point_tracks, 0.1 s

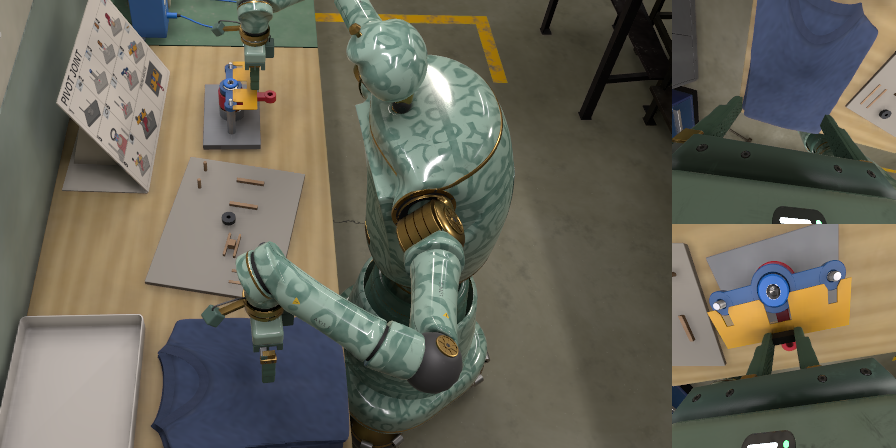R -197 -349 1870, -8 64 77, -9 -77 63, 29. L -120 203 1300, -7 63 77, -15 -77 62, 110. Base. Camera 2164, 7 -63 -77
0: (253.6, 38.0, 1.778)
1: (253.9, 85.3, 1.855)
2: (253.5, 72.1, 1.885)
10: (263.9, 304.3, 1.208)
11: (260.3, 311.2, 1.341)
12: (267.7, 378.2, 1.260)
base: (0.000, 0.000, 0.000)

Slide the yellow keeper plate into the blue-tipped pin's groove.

0: (250.7, 38.6, 1.778)
1: (251.2, 81.7, 1.865)
2: (251.1, 76.1, 1.877)
10: (263.5, 304.5, 1.208)
11: (260.0, 311.3, 1.341)
12: (267.3, 378.4, 1.260)
